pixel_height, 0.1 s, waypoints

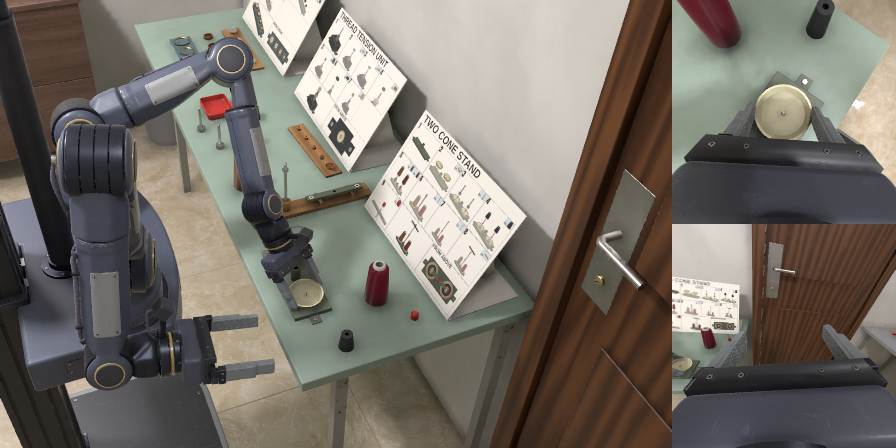R -88 941 752, 96 11 26, 28 -24 -93, 110. L -25 1273 1165, 43 85 -32, -60 0 -80, 78. Base. Camera 1302, 2 67 74, 100 -4 0

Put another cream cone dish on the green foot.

R257342361500500500500 L304291030500500501512 B500499500
